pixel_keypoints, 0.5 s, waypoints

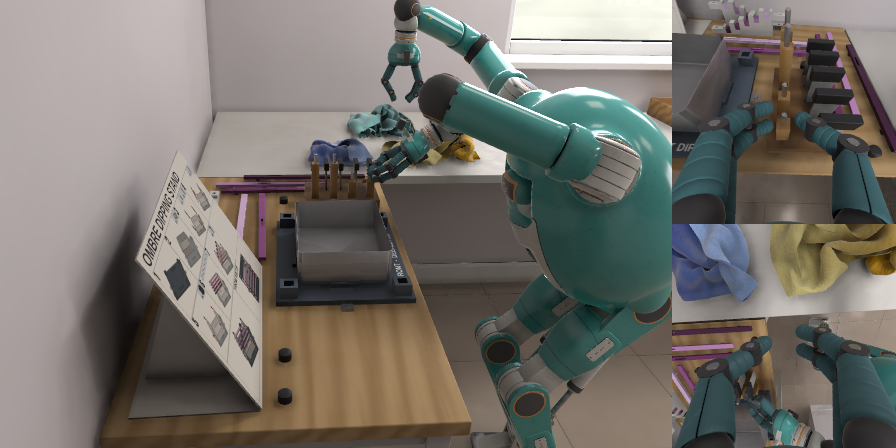R 184 -361 1699, -2 89 45, 100 -1 8, 26, tips 0 -22 145, 12 21 146, -12 21 146. L 95 -130 1496, -84 51 18, -8 -45 89, 23, tips 0 20 145, 12 -20 147, -12 -19 146. Base. Camera 648, 3 -90 -44

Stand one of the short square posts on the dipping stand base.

R567243500554308500573308500t500500500i500501500m500500500 L577402510535435512537446508t500500500i500500500m500500500 B500500500
